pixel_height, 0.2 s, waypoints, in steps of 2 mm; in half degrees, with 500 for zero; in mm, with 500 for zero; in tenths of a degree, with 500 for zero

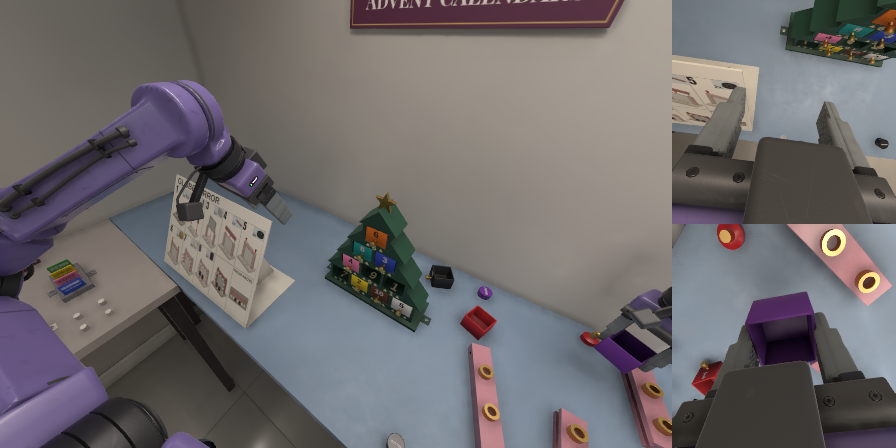R 576 489 223, 0 100 0, 34 0 -94, 55. L -129 268 387, 28 88 37, 80 0 -60, 72. Base. Camera 1468, 0 62 78, 100 0 0

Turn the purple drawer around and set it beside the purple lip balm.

R631346492500493500498 L268207600 B500500500
